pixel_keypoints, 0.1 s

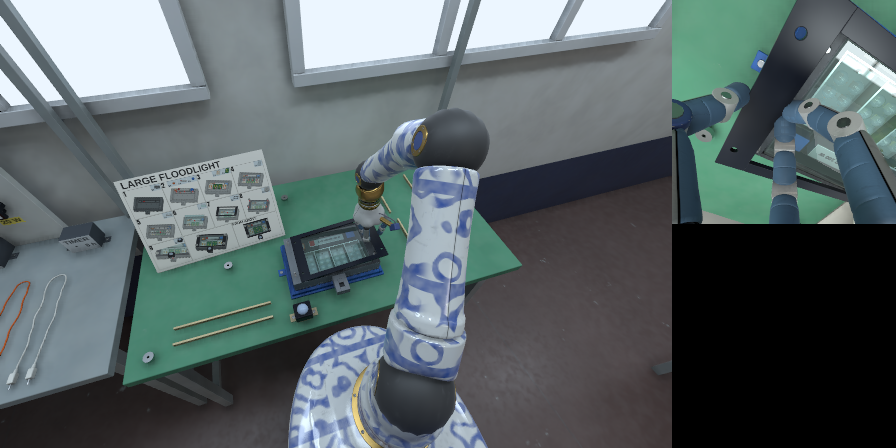R 101 35 897, 7 62 78, -96 27 -13, 18, tips 0 -38 146, 6 4 146, -5 4 146. Base. Camera 1605, 0 -64 -77

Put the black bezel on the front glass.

R534475497537512498523516495t500518495i480488485m522487483 B500500500
